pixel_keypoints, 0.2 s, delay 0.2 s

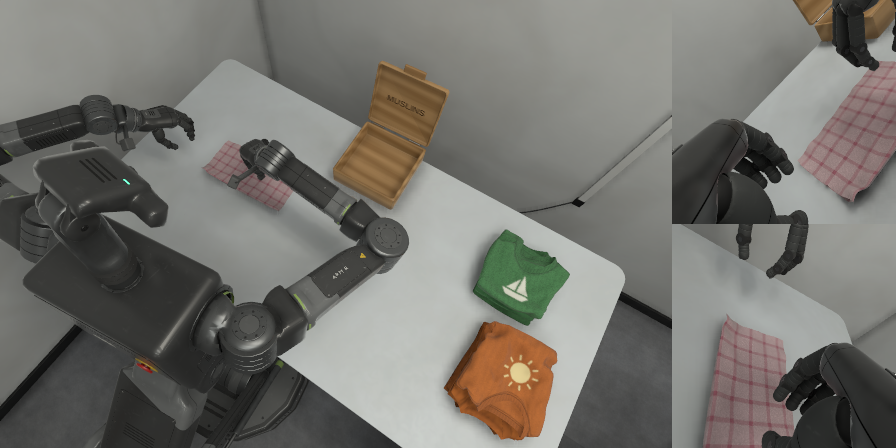R -220 -146 1132, -6 35 93, -58 -77 26, 28, tips 15 25 124, 21 68 125, 4 68 126, -13 69 122, -27 71 109. L -428 -232 1151, 18 37 91, -82 57 -7, 35, tips 15 -22 124, 21 -72 126, 4 -72 126, -13 -73 122, -27 -74 110. Base. Camera 1072, -1 -41 -91

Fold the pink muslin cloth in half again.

R404370525418413523408401520t500500500i500499500m500500500r500499500l500500500 L319325498335373498350359498t500500500i500501500m500500500r500500500l500501500 B500500500
